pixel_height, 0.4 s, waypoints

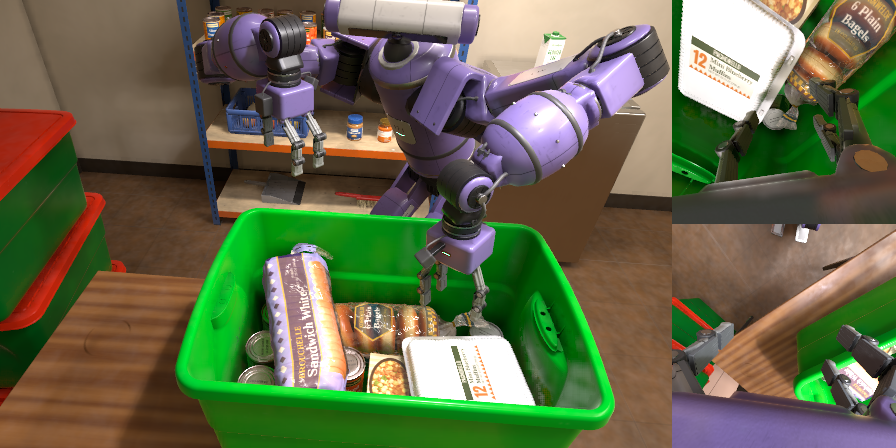R -89 483 867, 0 100 0, 65 0 -76, 128. L 241 629 600, 11 99 -4, -70 10 70, 79. Camera 849, 2 61 80, 100 -3 0

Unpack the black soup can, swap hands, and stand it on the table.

R287156366500500500501 L472299214501489507500
